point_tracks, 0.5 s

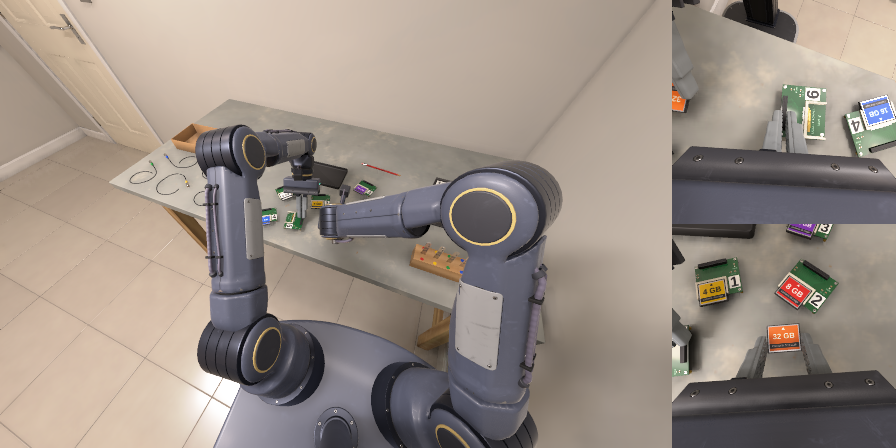R 19 1 724, 10 3 99, 99 13 -10, 42. L -115 -34 757, -6 93 36, -99 -9 6, 5. Camera 620, 0 -59 -80
0: (337.5, 222.2, 0.605)
1: (331.4, 222.1, 0.727)
2: (350.3, 224.6, 0.721)
10: (301.2, 177.3, 0.715)
11: (297.4, 212.6, 0.758)
12: (304.6, 213.2, 0.757)

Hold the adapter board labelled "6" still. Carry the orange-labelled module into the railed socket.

0: (322.4, 223.5, 0.591)
1: (319.7, 223.5, 0.713)
2: (335.9, 225.4, 0.708)
10: (291.5, 175.8, 0.718)
11: (296.1, 211.6, 0.760)
12: (302.0, 210.4, 0.763)
